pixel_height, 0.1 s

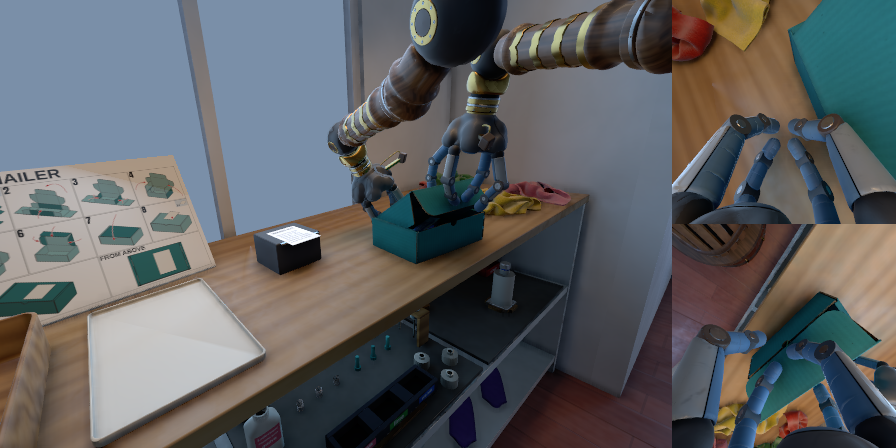R 274 166 681, -10 98 16, -51 -18 84, 112, tips 0 -48 179, 19 0 178, 0 84 179, -19 1 178. L 148 262 875, 47 84 29, 76 -21 -62, 24, tips 0 22 179, 22 0 179, 0 -21 179, -22 0 179. Base. Camera 305, -2 30 95, 100 6 0

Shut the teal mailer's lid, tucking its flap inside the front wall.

R458200127502501501498t500501500i500501500m500499501r500500501 L390216043500500500501t500500499i500500500m500500500r500500500 B500500500
